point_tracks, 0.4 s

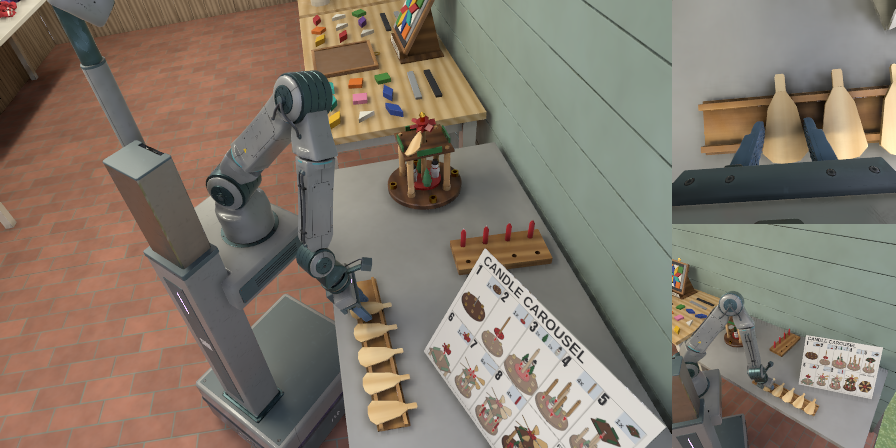R 72 210 1250, 53 59 61, 12 66 -74, 46. Base. Camera 1027, -14 -73 -67
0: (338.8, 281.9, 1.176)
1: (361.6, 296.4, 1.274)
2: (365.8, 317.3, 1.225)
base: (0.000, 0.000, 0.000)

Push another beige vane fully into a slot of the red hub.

0: (340.1, 266.2, 1.158)
1: (363.3, 284.1, 1.252)
2: (367.0, 301.6, 1.210)
